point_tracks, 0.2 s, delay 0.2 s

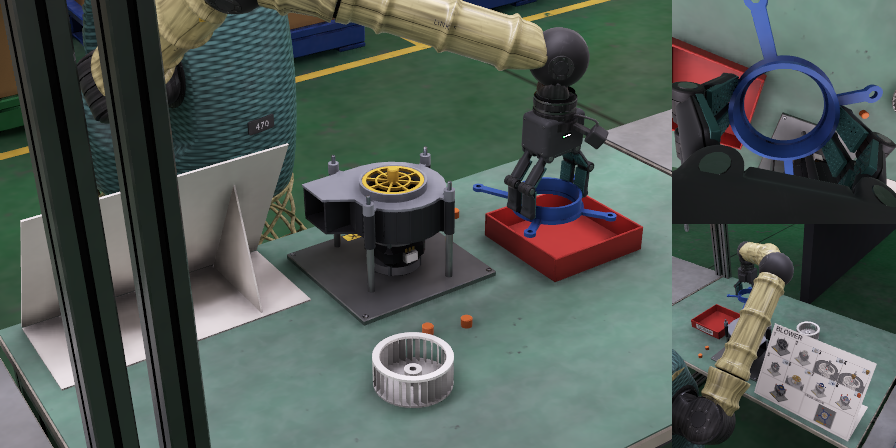R 326 -39 1719, 3 87 50, -81 31 -50, 99. Base. Camera 987, -4 -87 -49
0: (552.1, 126.8, 1.660)
1: (573.9, 186.4, 1.749)
2: (518.6, 209.5, 1.689)
base: (0.000, 0.000, 0.000)

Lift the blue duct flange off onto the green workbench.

0: (580.9, 187.7, 1.655)
1: (600.3, 245.4, 1.741)
2: (550.6, 269.2, 1.686)
